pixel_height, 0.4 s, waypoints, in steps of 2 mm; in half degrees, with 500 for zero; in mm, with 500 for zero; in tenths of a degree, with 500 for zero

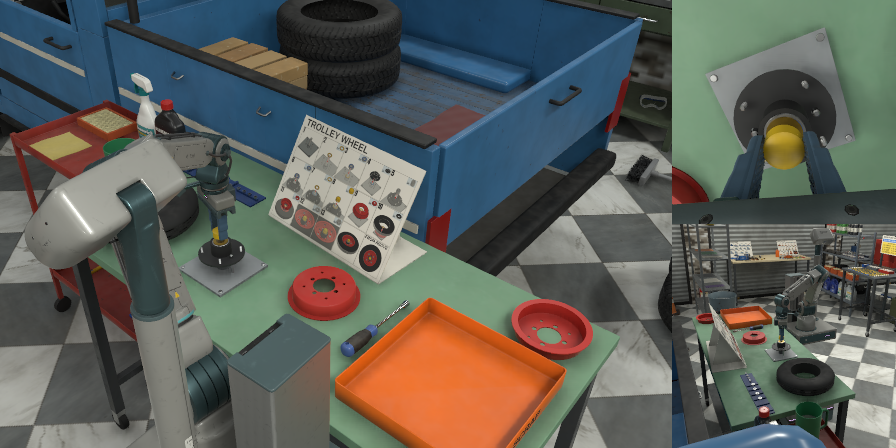R -272 940 1325, 0 100 0, -56 0 83, 32. Base. Camera 1939, 1 57 82, 100 -1 0

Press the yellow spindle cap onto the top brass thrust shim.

R219234493500500500488 B500500500
